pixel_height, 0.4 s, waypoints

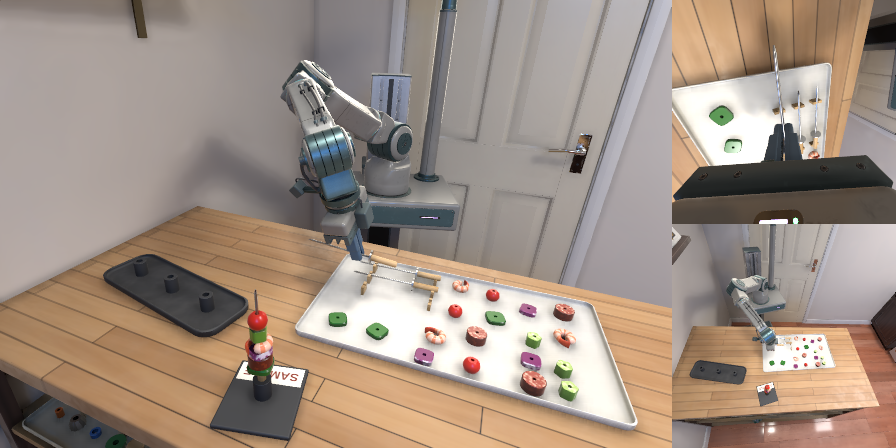R 51 364 652, 26 93 24, 35 -32 88, 3. Camera 471, 1 42 91, 100 -3 0

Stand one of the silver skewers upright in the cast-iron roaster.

R286231137512493552497
